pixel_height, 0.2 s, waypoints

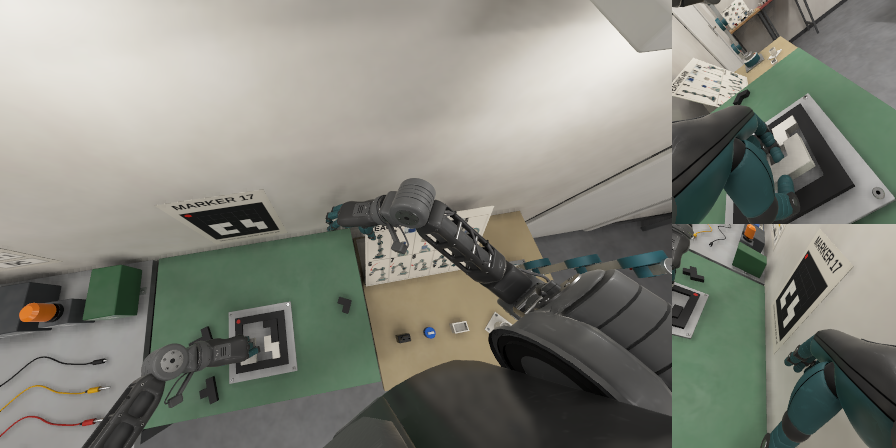R 41 614 217, 0 100 0, -96 0 26, 96, tips 15 -12 123, 21 106 124, 4 106 125, -13 107 122. L -267 807 -87, 2 100 0, -98 2 -18, 8, tips 18 -31 106, 18 -63 109, 6 -44 64, -10 -42 57. Base. Head -34 69. Camera 840, 0 93 36, 100 0 0

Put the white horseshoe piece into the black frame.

R350231226 L245349027500501501492t500497498i500505498m500500500r500501501
